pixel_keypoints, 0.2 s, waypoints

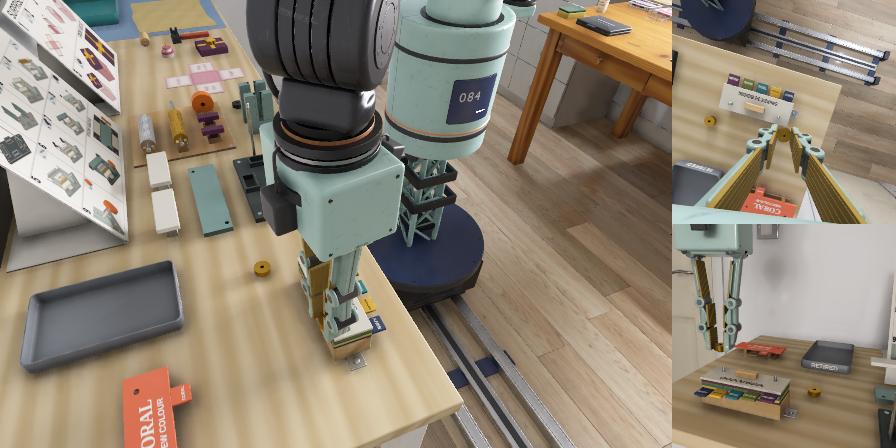R -8 107 530, -1 73 68, 50 59 -63, 25. Camera 552, 1 -74 -68

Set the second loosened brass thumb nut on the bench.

R475565446476648453480687455
